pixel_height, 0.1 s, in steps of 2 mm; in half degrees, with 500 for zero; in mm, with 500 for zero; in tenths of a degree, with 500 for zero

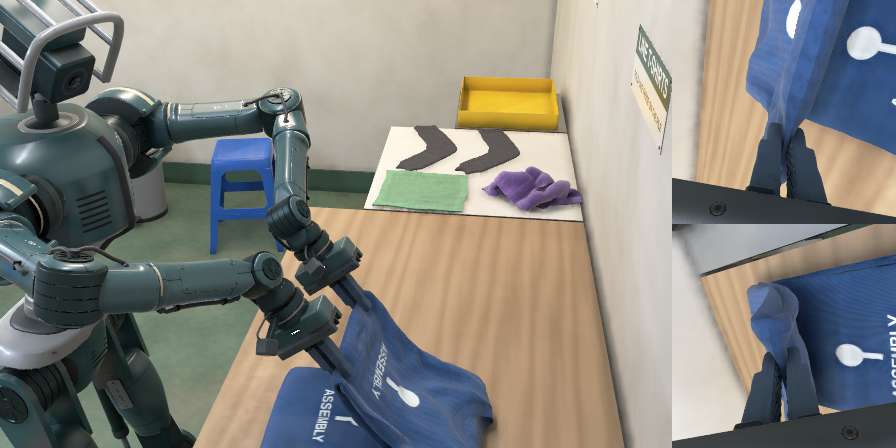R -11 807 1066, 59 80 -9, -79 60 16, 7. L 26 808 1254, 59 80 -11, -79 60 14, 7. Base. Camera 1836, -1 46 89, 100 2 0

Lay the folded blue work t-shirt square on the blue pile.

R332376507500500501498 L353311506500500501498 B500500500
